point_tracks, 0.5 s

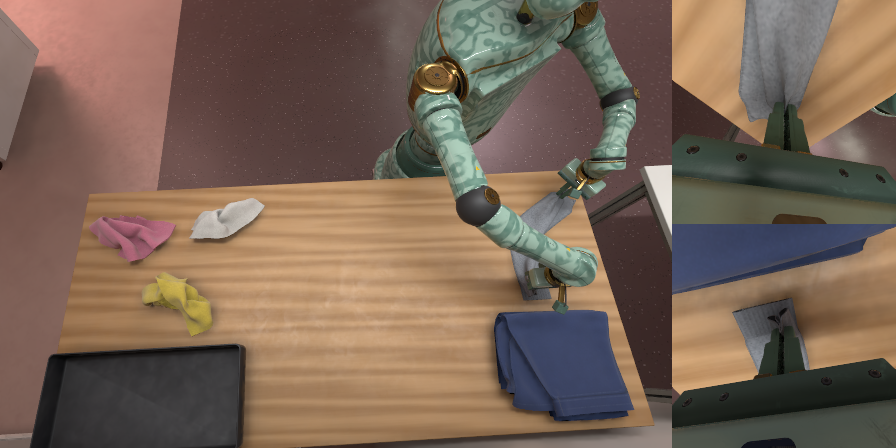R 562 175 1073, 1 36 93, -100 6 -2, 4. L 707 -96 1177, 0 35 94, -60 -75 28, 4. Base. Camera 1108, 0 -36 -93
0: (555.4, 274.7, 0.961)
1: (536.8, 284.5, 1.073)
2: (528.5, 284.9, 1.072)
10: (585.5, 174.0, 1.064)
11: (558.7, 189.5, 1.180)
12: (564.6, 195.0, 1.173)
base: (0.000, 0.000, 0.000)

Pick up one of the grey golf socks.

0: (559.0, 280.2, 0.979)
1: (540.5, 289.5, 1.091)
2: (532.5, 290.0, 1.091)
10: (587.7, 180.6, 1.084)
11: (561.4, 195.5, 1.200)
12: (567.0, 200.8, 1.193)
